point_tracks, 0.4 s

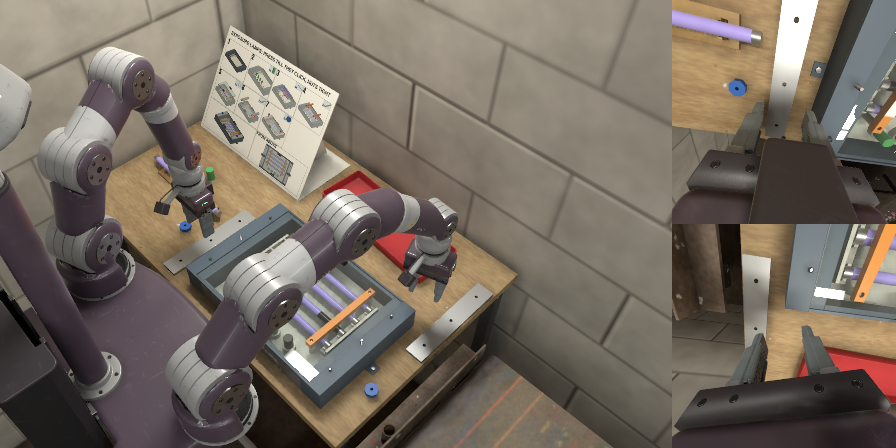R 190 137 1394, 2 65 76, -88 -34 32, 46. L -319 0 1547, 1 66 75, 69 53 -48, 52. Base. Camera 1241, -1 -66 -75
0: (430.3, 252.9, 1.303)
1: (439.7, 294.0, 1.383)
2: (410.6, 282.2, 1.404)
10: (190.0, 187.1, 1.457)
11: (208.4, 231.2, 1.530)
12: (190.0, 214.7, 1.565)
base: (0.000, 0.000, 0.000)

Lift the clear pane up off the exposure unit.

0: (382.3, 228.5, 1.344)
1: (393.9, 262.8, 1.437)
2: (365.2, 266.2, 1.431)
10: (204.0, 177.4, 1.428)
11: (220.0, 221.4, 1.504)
12: (204.9, 208.3, 1.531)
